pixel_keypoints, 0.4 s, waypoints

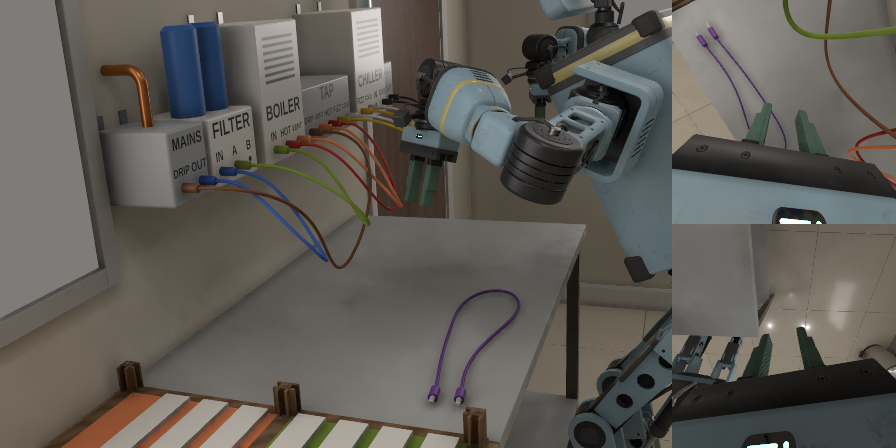R 537 -252 2103, 7 96 27, 14 -27 95, 35. L 147 -47 1422, -18 97 14, -49 -21 85, 35. Base. Camera 613, -7 -96 -28

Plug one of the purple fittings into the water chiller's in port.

R701288500703359500700354500 L590443439565547421594553430 B500500500
